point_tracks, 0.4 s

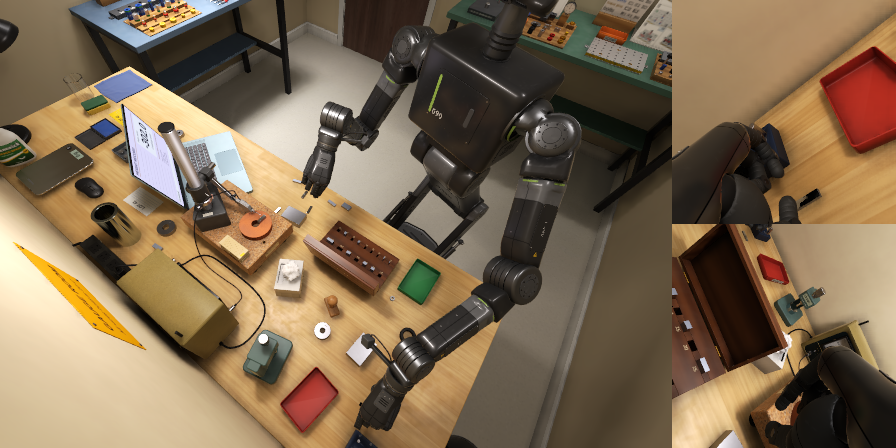R -58 -100 949, -30 48 82, -15 83 -54, 4, tips 15 33 125, 15 61 126, 6 43 74, -10 40 66, -22 39 60. L 79 464 790, -8 58 81, 58 -64 51, 10, tips 18 -30 107, 18 -65 108, 6 -44 74, -10 -40 66, -21 -39 59. Base. Camera 1712, 4 -54 -84
0: (326.6, 164.7, 0.850)
1: (316.5, 186.9, 0.955)
2: (315.0, 193.0, 0.943)
3: (0.015, 0.033, 0.125)
4: (0.015, 0.061, 0.126)
5: (0.006, 0.043, 0.074)
6: (-0.010, 0.040, 0.066)
7: (-0.022, 0.039, 0.060)
10: (375.1, 401.8, 0.692)
11: (369.3, 401.8, 0.798)
12: (363.1, 412.8, 0.782)
13: (0.018, -0.030, 0.107)
14: (0.018, -0.065, 0.108)
15: (0.006, -0.044, 0.074)
16: (-0.010, -0.040, 0.066)
17: (-0.021, -0.039, 0.059)
base: (0.000, 0.000, 0.000)

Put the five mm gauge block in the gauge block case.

0: (326.6, 164.7, 0.850)
1: (316.5, 186.9, 0.956)
2: (315.0, 193.1, 0.942)
10: (372.6, 401.6, 0.725)
11: (367.6, 402.0, 0.829)
12: (361.6, 412.4, 0.814)
14: (0.017, -0.064, 0.108)
15: (0.006, -0.043, 0.074)
